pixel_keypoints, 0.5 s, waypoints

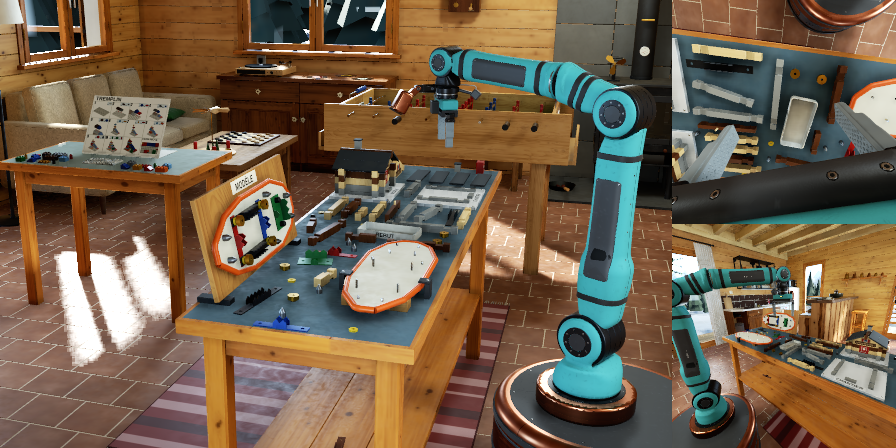R 319 -248 2397, 1 96 29, 6 29 -95, 110. Base. Camera 735, 0 -96 -28

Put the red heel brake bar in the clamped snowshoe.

R594315484588371484596384483 B500500500
